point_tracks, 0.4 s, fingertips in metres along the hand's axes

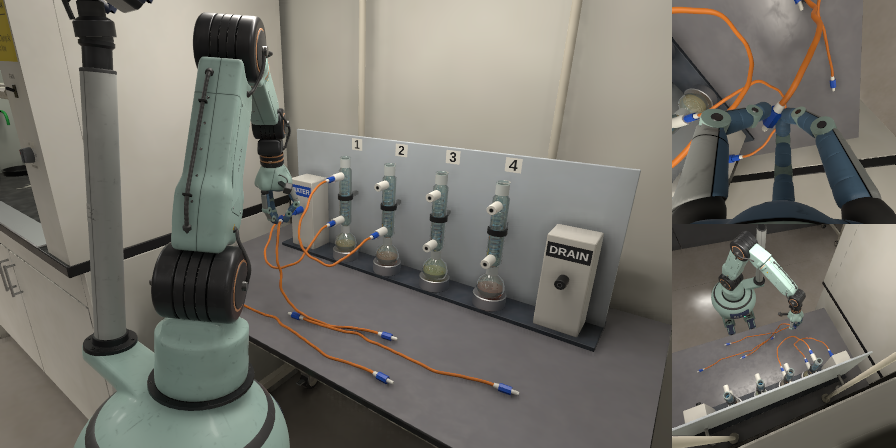R -159 -16 1173, 1 89 45, -100 1 0, 7, tips 0 -24 145, 5 1 146, -5 1 146. Base. Camera 629, -1 -94 -35
0: (272.1, 174.3, 1.119)
1: (280.2, 216.9, 1.173)
2: (270.2, 216.9, 1.173)
3 thumb: (0.000, -0.024, 0.145)
4 index: (0.005, 0.001, 0.146)
5 middle: (-0.005, 0.001, 0.146)
base: (0.000, 0.000, 0.000)

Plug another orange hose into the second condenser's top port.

0: (307.2, 159.9, 1.106)
1: (322.1, 205.1, 1.148)
2: (299.0, 202.9, 1.168)
3 thumb: (0.000, 0.009, 0.124)
4 index: (-0.036, -0.021, 0.098)
5 middle: (0.036, -0.021, 0.098)
